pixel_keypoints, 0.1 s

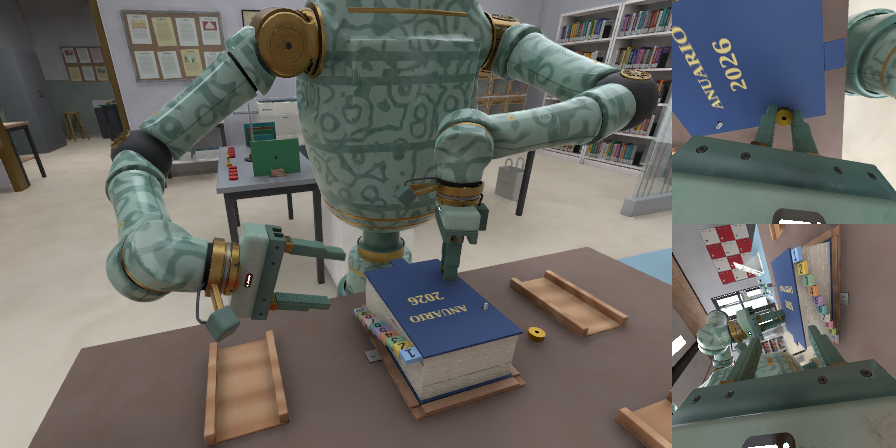R -12 73 454, 92 15 37, -27 91 30, 65. L 189 75 567, 3 92 39, 15 -39 91, 22. Base. Camera 403, -3 -92 -40

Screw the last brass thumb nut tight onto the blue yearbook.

R400566500 L619464499609558492614572507 B500500500
